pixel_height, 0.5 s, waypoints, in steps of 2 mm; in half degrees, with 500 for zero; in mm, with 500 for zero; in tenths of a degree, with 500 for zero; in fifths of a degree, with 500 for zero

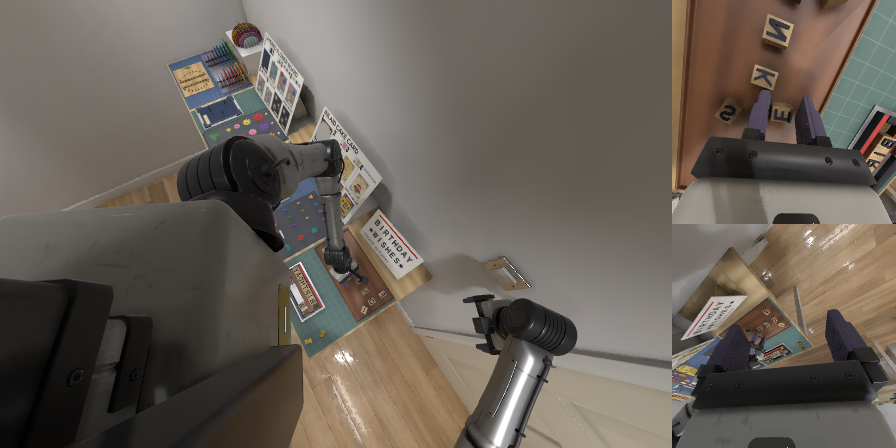R 355 607 -18, 0 100 0, 9 0 -100, 94. L 52 917 134, 28 91 -32, -75 0 -66, 34. Base. Head 85 68. Camera 1776, 0 93 38, 100 0 0

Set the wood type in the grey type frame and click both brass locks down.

R478321584 L348277435500500500485 B500500500
